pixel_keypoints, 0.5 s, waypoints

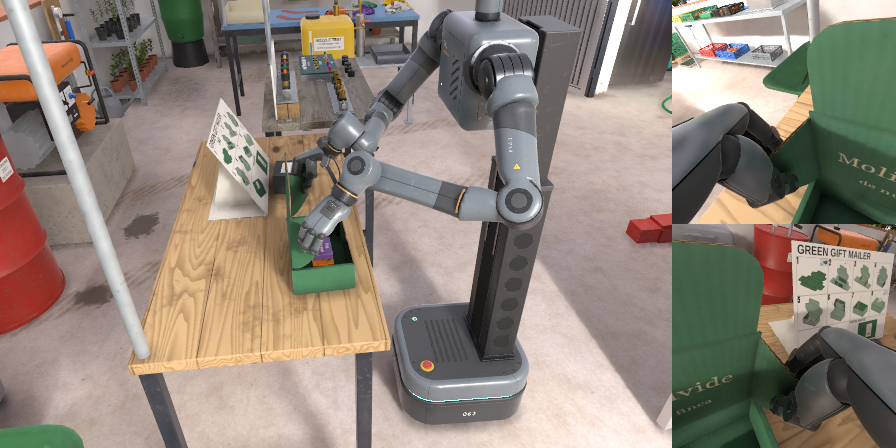R -99 -102 1398, -20 95 25, -76 -31 56, 6, tips 17 36 123, 25 61 126, 6 57 124, -13 55 121. L -66 43 1177, -28 65 71, 54 -50 67, 7, tips 16 -34 123, 24 -58 126, 6 -57 124, -13 -55 122. Base. Camera 1655, -3 -83 -55

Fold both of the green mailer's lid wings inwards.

R478388495483455479460446495t500474500i503532496m500526500r497526500 L492472513489504531466528505t500525500i503466495m500470501r497471499 B500500500
